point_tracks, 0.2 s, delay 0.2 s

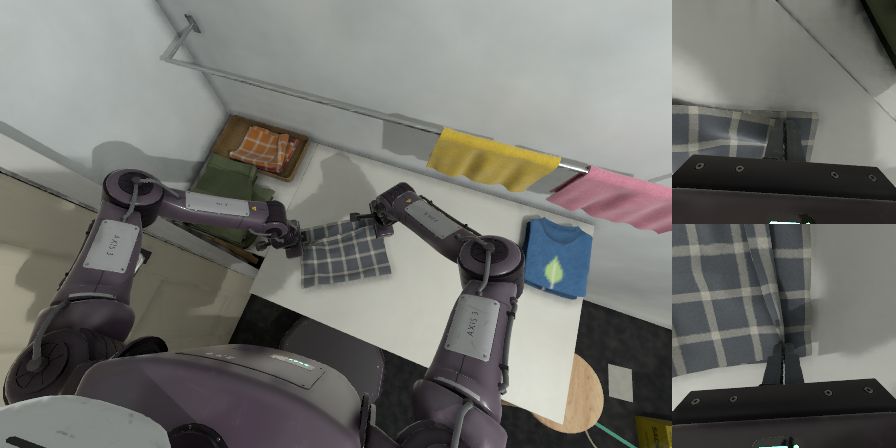R 131 3 1000, -5 20 98, -18 -97 19, 3. L -119 63 1005, 10 17 98, -19 -96 19, 2. Base. Camera 988, -9 -32 -94
0: (381.9, 215.9, 0.883)
1: (375.2, 227.3, 0.998)
2: (373.8, 220.7, 1.003)
10: (290.2, 237.6, 0.887)
11: (298.6, 238.9, 1.007)
12: (299.7, 245.3, 1.003)
base: (0.000, 0.000, 0.000)

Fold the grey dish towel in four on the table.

0: (381.3, 215.0, 0.893)
1: (374.6, 226.1, 1.008)
2: (373.4, 220.3, 1.012)
10: (290.6, 237.7, 0.895)
11: (299.0, 239.3, 1.014)
12: (300.0, 245.1, 1.011)
